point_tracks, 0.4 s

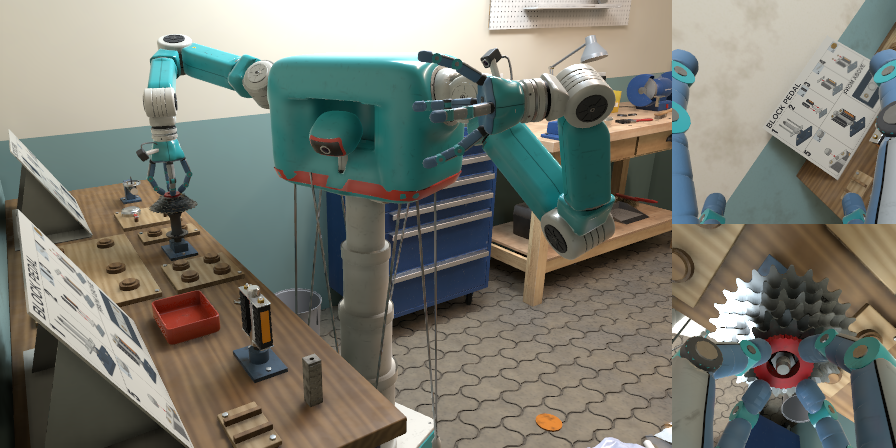R -411 -86 1365, 2 94 34, -41 -30 86, 28, tips 0 -20 122, 22 0 122, 0 21 122, -22 0 122. L 129 -158 762, -100 10 1, -2 -29 96, 126, tips 0 73 123, 73 0 123, 0 -73 123, -73 0 123. Base. Camera 1397, -2 -94 -34
0: (164.4, 140.7, 1.325)
1: (171.9, 190.8, 1.344)
2: (169.1, 186.1, 1.386)
3: (0.000, -0.020, 0.122)
4: (0.022, 0.000, 0.122)
5: (0.000, 0.021, 0.122)
6: (-0.022, 0.000, 0.122)
10: (513.4, 101.5, 0.760)
11: (418.9, 105.4, 0.832)
12: (437.6, 115.5, 0.692)
13: (0.000, 0.073, 0.123)
14: (0.073, 0.000, 0.123)
15: (0.000, -0.073, 0.123)
16: (-0.073, 0.000, 0.123)
base: (0.000, 0.000, 0.000)

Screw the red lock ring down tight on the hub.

0: (164.4, 141.2, 1.325)
1: (172.5, 192.1, 1.337)
2: (168.5, 185.5, 1.395)
3: (0.000, -0.030, 0.123)
4: (0.029, 0.000, 0.123)
5: (0.000, 0.030, 0.123)
6: (-0.030, 0.000, 0.123)
10: (513.2, 101.4, 0.761)
11: (418.7, 105.3, 0.832)
12: (437.4, 115.4, 0.692)
